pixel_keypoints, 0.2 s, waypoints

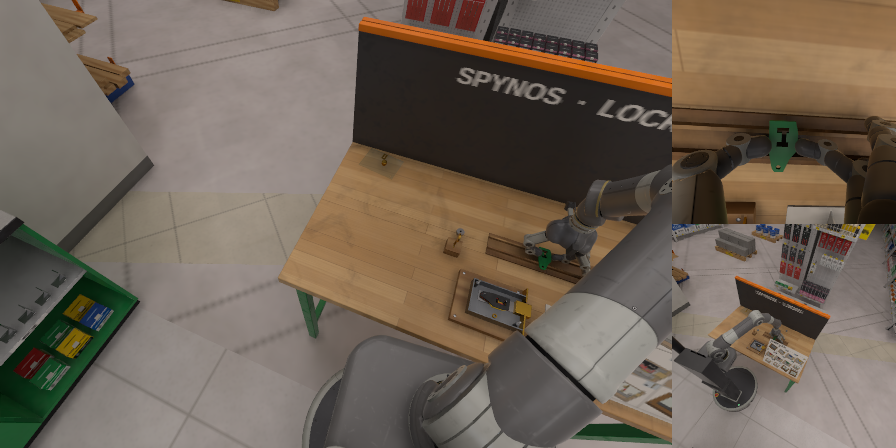R 635 97 962, 3 55 84, 93 29 -22, 28, tips 0 -27 158, 30 109 169, 0 24 160, -30 113 167. Base. Head 17 58. Camera 1735, 0 -54 -84

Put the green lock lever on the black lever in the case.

R732513488703542488714546491t500503499i500492504m500495498r500495503
